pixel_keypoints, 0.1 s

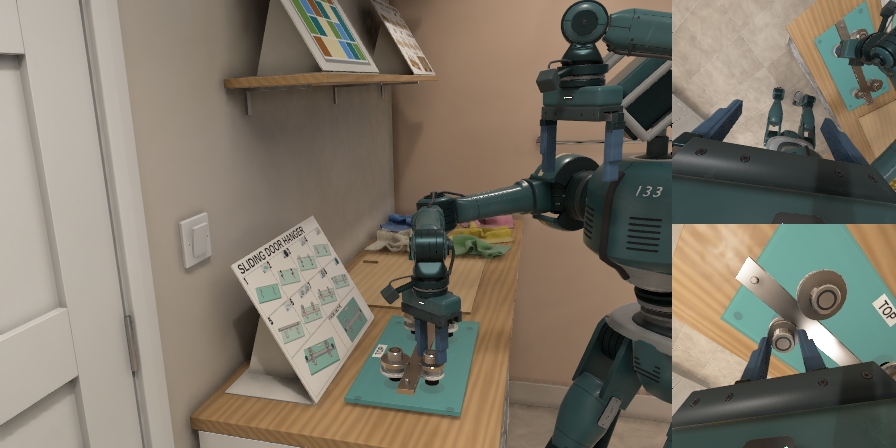R 180 242 1083, 6 97 22, -58 -14 80, 38. L 366 -84 873, 5 97 23, -40 -19 90, 110. Base. Camera 570, -5 -97 -23

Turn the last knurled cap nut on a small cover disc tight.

R593600500605698501583683500 B500500500
